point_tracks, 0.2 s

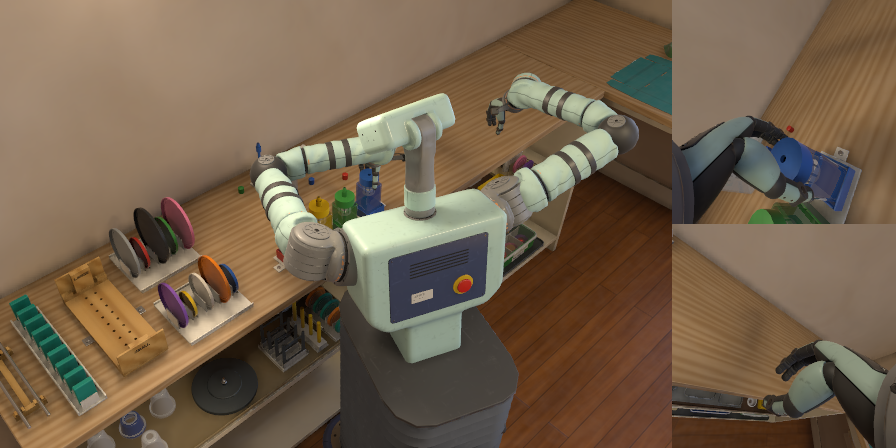R 452 -277 2006, 0 73 68, -23 -66 71, 30, tips 13 18 104, 20 61 105, 6 61 105. L 92 -128 1947, 0 73 68, 32 64 -70, 64, tips 13 -1 105, 20 -77 106, 5 -77 105. Base. Camera 1361, 0 -73 -68
0: (501.2, 89.2, 1.924)
1: (497.8, 130.6, 1.988)
2: (490.8, 120.5, 2.024)
3: (0.013, 0.018, 0.104)
4: (0.020, 0.061, 0.105)
5: (0.006, 0.061, 0.105)
10: (369.8, 141.0, 1.865)
11: (373.9, 185.6, 1.917)
12: (363.3, 167.5, 1.976)
13: (0.013, -0.001, 0.105)
14: (0.020, -0.077, 0.106)
15: (0.005, -0.077, 0.105)
base: (0.000, 0.000, 0.000)

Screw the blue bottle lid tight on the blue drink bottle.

0: (501.2, 89.2, 1.924)
1: (497.9, 130.5, 1.988)
2: (490.9, 120.5, 2.024)
5: (0.006, 0.062, 0.105)
10: (370.1, 140.5, 1.865)
11: (377.2, 183.0, 1.924)
12: (360.0, 169.1, 1.968)
13: (0.013, -0.005, 0.105)
14: (0.020, -0.073, 0.106)
15: (0.005, -0.072, 0.105)
